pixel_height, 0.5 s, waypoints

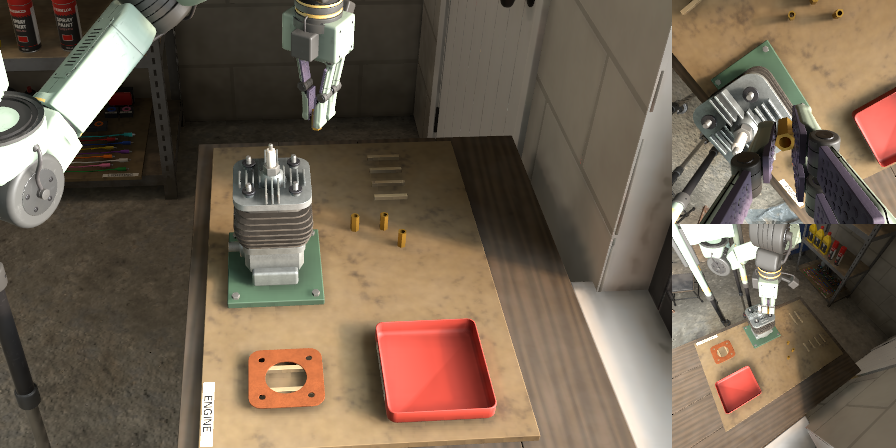R -15 694 1085, -1 100 -2, 88 0 -48, 12. Base. Camera 1005, 1 64 77, 100 -2 0

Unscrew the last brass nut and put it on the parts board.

R375128249500624497488 B500500500
